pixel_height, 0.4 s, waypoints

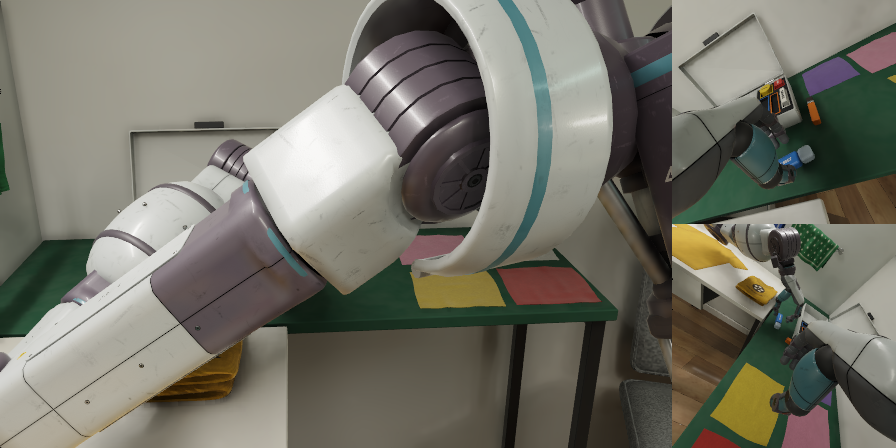R 209 354 1066, 0 100 0, -100 0 -7, 57, tips 21 19 153, 30 96 154, 6 96 155. L -120 465 996, 6 100 4, 22 3 -97, 41, tips 21 -27 153, 30 -89 154, 6 -89 154. Base. Camera 519, 0 35 94, 100 1 0

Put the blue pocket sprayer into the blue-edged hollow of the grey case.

R458201165500500500499t500500500i500500499m500499500 L265288037500500500499t500500500i500500500m500500500 B500500500
